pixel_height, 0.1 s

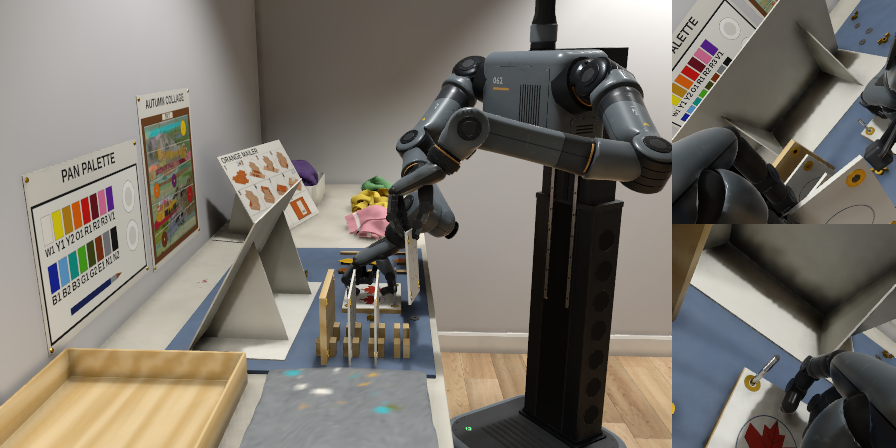R 66 523 1358, 0 100 0, -97 0 25, 28, tips 17 16 108, 27 76 109, 6 44 73, -13 40 65. L 135 328 1177, -3 99 -17, 96 -2 -27, 0, tips 17 -39 124, 24 -53 125, 6 -53 125, -13 -52 121. Base. Camera 557, -1 26 97, 100 2 0

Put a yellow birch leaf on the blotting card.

R369279062500491500499t500500500i500500500m500500501r500500501 L410230229t507466482i497529484m500505498r500505498 B500500500
